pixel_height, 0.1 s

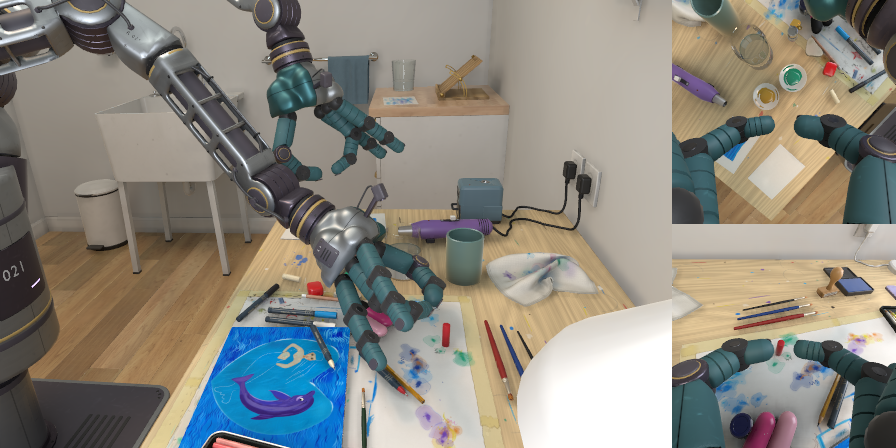R 139 448 713, 76 44 -47, -44 -17 -88, 25, tips 0 -28 208, 37 164 207, 0 25 210, -37 164 207. L -29 321 1036, 26 92 -28, -85 8 -52, 25, tips 0 28 208, 37 -164 207, 0 -25 211, -37 -164 207. Camera 514, -2 38 92, 100 4 0

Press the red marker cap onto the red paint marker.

R438317050499500500501t500500500i500500500m500500500r500500500 L328175192500500500490t500495500i500500501m500506500r500501500
